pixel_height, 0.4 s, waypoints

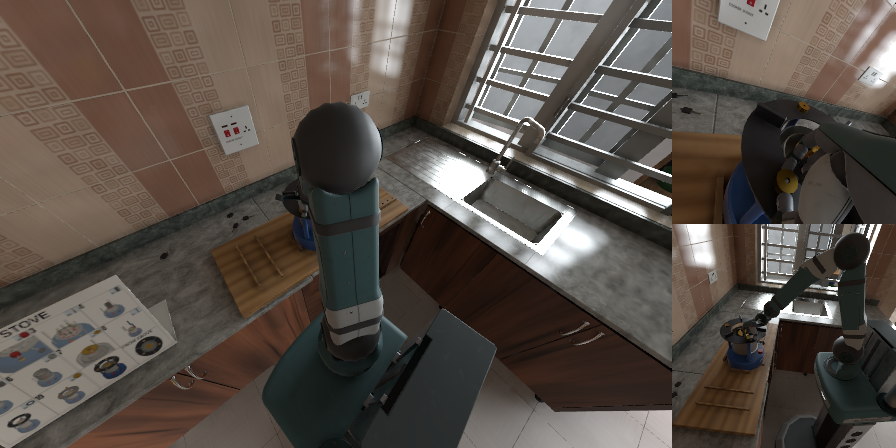R -124 600 572, -22 97 -3, 3 4 100, 10, tips 9 29 106, 18 65 109, 7 44 63. Base. Head -48 50. Camera 852, 0 76 65, 100 0 0

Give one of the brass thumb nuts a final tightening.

R302211252500501500513t507492500i498507499m500501508 B500500500
